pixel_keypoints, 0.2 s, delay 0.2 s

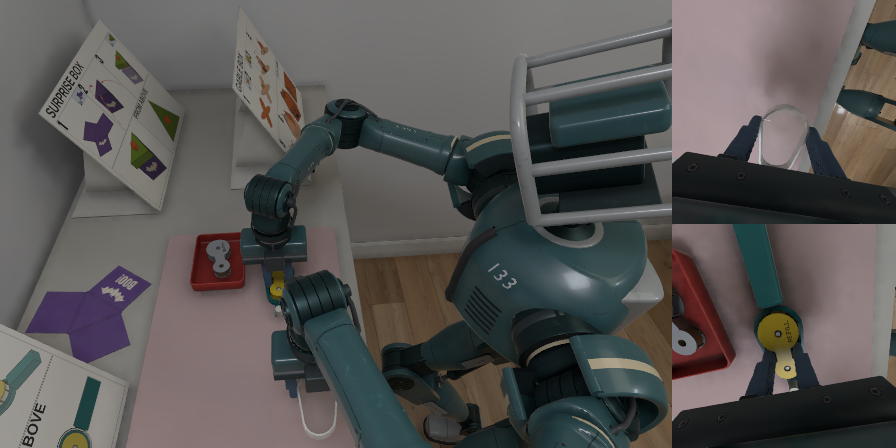R -108 104 870, -1 71 71, 100 -5 7, 24. L -27 233 664, -1 70 72, 100 -6 7, 58. Base. Camera 1580, 2 -70 -71

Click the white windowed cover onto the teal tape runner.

R437517501426583500458580501 L479676500505736500457742501 B500500500
